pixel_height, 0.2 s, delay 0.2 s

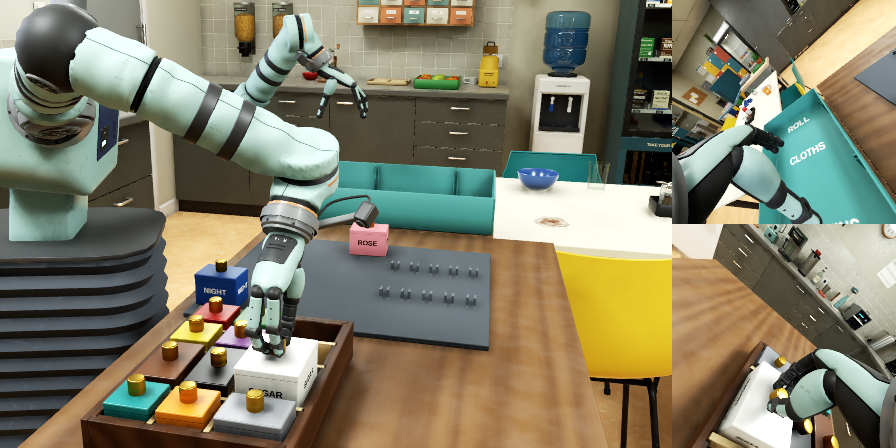R -56 331 669, 3 100 -2, -41 0 -91, 10, tips 11 28 105, 17 51 106, 2 51 105. L 15 197 1542, 0 100 0, -99 0 -12, 81, tips 13 10 103, 18 -89 104, 3 -90 105. Base. Camera 438, 0 28 96, 100 -1 0

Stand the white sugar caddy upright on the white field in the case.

R279348096500500500490t500512496i500493498m501494498 B500500500
